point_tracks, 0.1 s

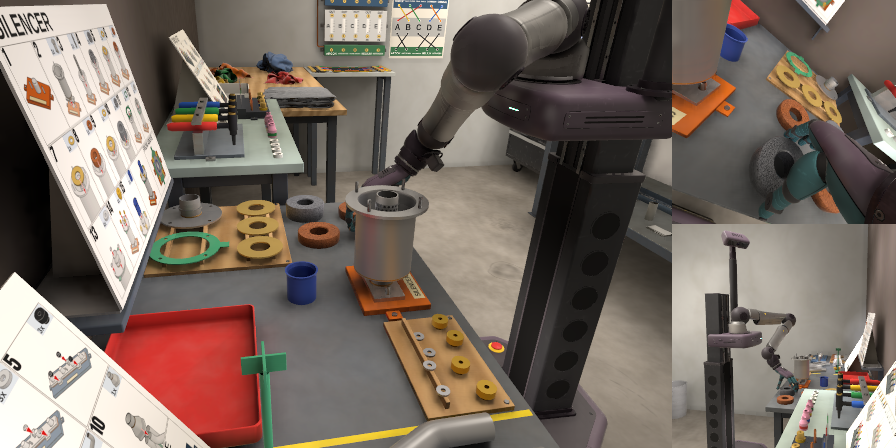R 94 2 1048, -2 90 43, -99 3 -11, 96, tips 15 -12 123, 21 104 125, 4 106 126, -13 107 121, -27 102 104. Base. Camera 469, 2 -91 -42
0: (380.5, 172.5, 0.997)
1: (402.6, 223.0, 1.054)
2: (351.3, 224.4, 1.042)
3: (0.015, -0.012, 0.123)
4: (0.021, 0.104, 0.125)
5: (0.004, 0.106, 0.126)
6: (-0.013, 0.107, 0.121)
7: (-0.027, 0.102, 0.104)
base: (0.000, 0.000, 0.000)

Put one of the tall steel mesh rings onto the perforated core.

0: (380.6, 172.5, 0.997)
1: (402.3, 223.0, 1.054)
2: (351.9, 224.4, 1.042)
3: (0.015, -0.005, 0.125)
4: (0.021, 0.099, 0.126)
5: (0.004, 0.101, 0.126)
6: (-0.013, 0.102, 0.121)
7: (-0.027, 0.097, 0.107)
